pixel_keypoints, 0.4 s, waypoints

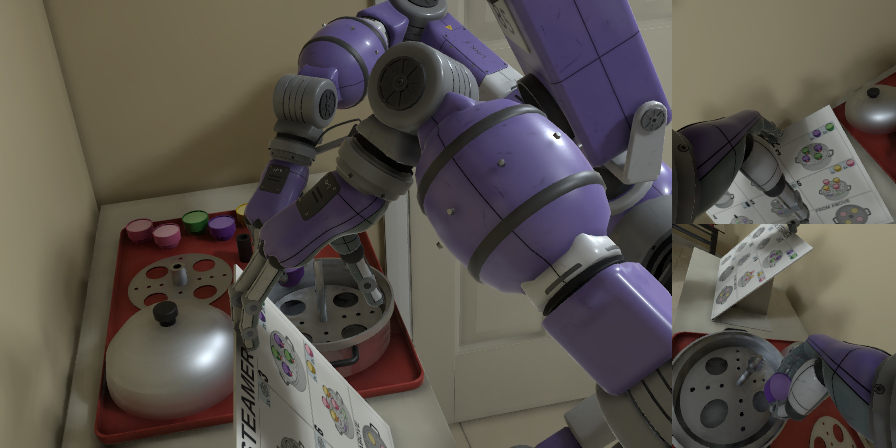R -67 53 1051, 7 86 51, -50 47 -73, 39, tips 15 19 124, 24 73 125, 7 73 126, -10 43 56. L -22 76 692, 7 86 51, 97 -19 18, 96, tips 15 12 123, 21 -106 124, 4 -106 125, -13 -107 122. Base. Camera 693, -7 -86 -51

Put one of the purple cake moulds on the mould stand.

R442454508460556502443580512t501512498i499494499m500494498r500500500 L462451500i500499499 B500500500
